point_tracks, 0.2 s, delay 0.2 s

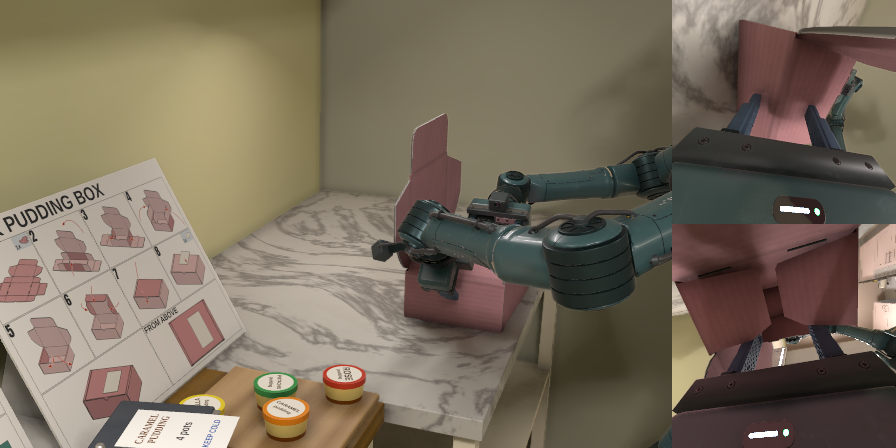R 267 34 1524, -38 48 -79, 92 12 -37, 65. L 188 76 1353, 32 34 88, 23 -93 28, 62. Base. Camera 549, 1 -96 -29
0: (501.0, 210.3, 1.619)
1: (462.0, 238.9, 1.540)
2: (509.1, 245.3, 1.509)
10: (438.5, 247.1, 1.247)
11: (459.4, 246.8, 1.364)
12: (449.4, 296.5, 1.341)
base: (0.000, 0.000, 0.000)

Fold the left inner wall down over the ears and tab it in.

0: (499.9, 215.2, 1.622)
1: (460.7, 244.5, 1.544)
2: (507.3, 251.4, 1.513)
10: (450.4, 229.4, 1.275)
11: (464.1, 253.0, 1.389)
12: (450.5, 295.5, 1.347)
base: (0.000, 0.000, -0.001)
